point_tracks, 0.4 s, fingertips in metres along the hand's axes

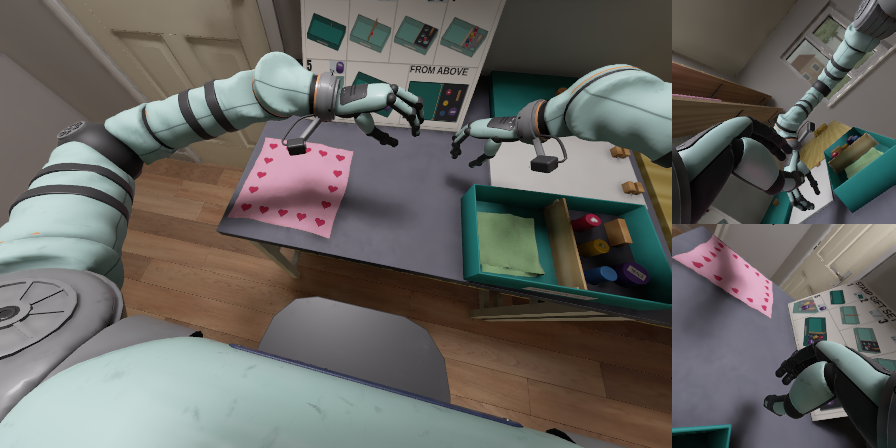R 275 -140 476, 3 39 92, -71 -64 29, 25, tips 12 21 105, 18 59 105, 3 58 106. L 106 -141 355, 74 41 54, -66 25 71, 25, tips 13 -20 104, 17 -58 105, 4 -58 105. Base. Head 13 54. Camera 490, -5 -40 -91
0: (501.0, 108.7, 0.365)
1: (473.7, 163.1, 0.469)
2: (455.0, 151.4, 0.482)
3 thumb: (0.012, 0.021, 0.105)
4 index: (0.018, 0.059, 0.105)
5 middle: (0.003, 0.058, 0.106)
10: (348.8, 76.0, 0.290)
11: (390.1, 141.0, 0.371)
12: (415.0, 125.9, 0.339)
13 thumb: (0.013, -0.020, 0.104)
14 index: (0.017, -0.058, 0.105)
15 middle: (0.004, -0.058, 0.105)
base: (0.000, 0.000, 0.000)
head: (0.227, 0.948)

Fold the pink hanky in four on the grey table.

0: (500.7, 109.0, 0.366)
1: (473.6, 163.3, 0.470)
2: (454.8, 151.6, 0.483)
5 middle: (0.003, 0.058, 0.105)
10: (300.6, 34.0, 0.312)
11: (361.2, 81.1, 0.389)
12: (374.4, 51.4, 0.361)
14 index: (0.018, -0.058, 0.106)
15 middle: (0.004, -0.059, 0.105)
